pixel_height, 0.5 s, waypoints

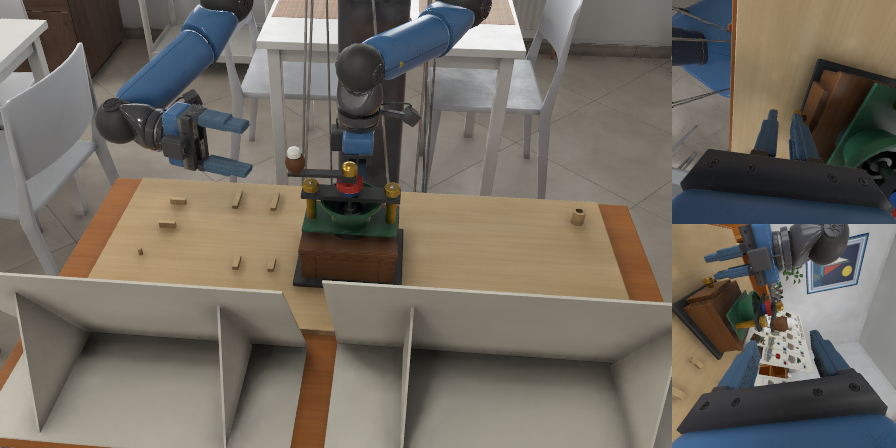R -152 579 910, 94 2 -35, 2 -100 0, 71. L 34 698 978, -1 100 1, -5 1 -100, 20. Base. Camera 787, 0 63 78, 100 0 0

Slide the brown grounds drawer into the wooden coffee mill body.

R240147209500501500500 L381158118500434499530 B500500500
